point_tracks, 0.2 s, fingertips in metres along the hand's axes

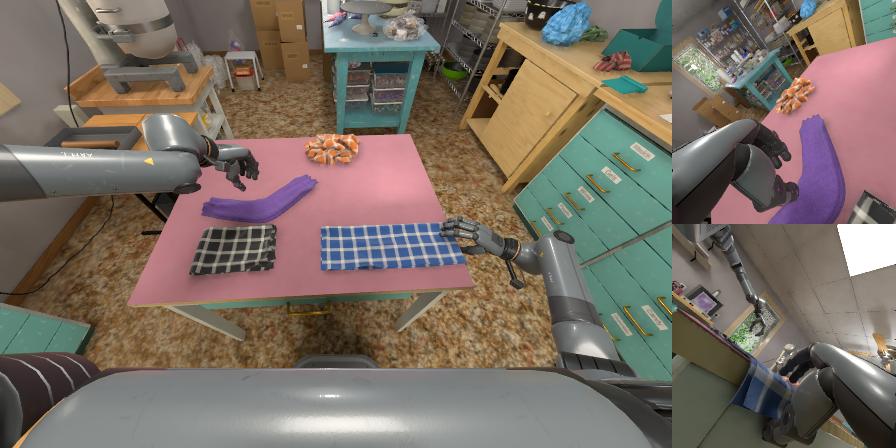R 349 52 691, -72 7 69, -54 -68 -50, 66, tips 16 5 124, 27 88 125, 6 88 124, -16 88 121. L -245 -119 616, 1 57 82, -33 78 -53, 30, tips 16 -24 124, 26 -70 125, 6 -70 124, -15 -70 121. Base. Head 0 54. Camera 696, 0 -58 -81
0: (495.6, 238.9, 0.608)
1: (452.2, 248.5, 0.712)
2: (444.2, 230.5, 0.669)
3 thumb: (0.016, 0.005, 0.124)
4 index: (0.027, 0.088, 0.125)
5 middle: (0.006, 0.088, 0.124)
6 ring: (-0.016, 0.088, 0.121)
10: (228.2, 141.8, 0.517)
11: (240.8, 185.8, 0.603)
12: (250.6, 173.6, 0.629)
13 thumb: (0.016, -0.024, 0.124)
14 index: (0.026, -0.070, 0.125)
15 middle: (0.006, -0.070, 0.124)
16 ring: (-0.015, -0.070, 0.121)
base: (0.000, 0.000, 0.000)
head: (-0.001, 0.949)

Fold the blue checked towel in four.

0: (496.7, 238.8, 0.607)
1: (452.9, 248.1, 0.710)
2: (445.3, 230.8, 0.669)
3 thumb: (0.017, 0.009, 0.124)
4 index: (0.027, 0.085, 0.125)
5 middle: (0.006, 0.086, 0.124)
6 ring: (-0.016, 0.084, 0.121)
10: (228.2, 141.9, 0.517)
11: (240.8, 185.8, 0.603)
12: (250.6, 173.7, 0.629)
14 index: (0.025, -0.070, 0.125)
16 ring: (-0.014, -0.070, 0.121)
head: (-0.001, 0.947)
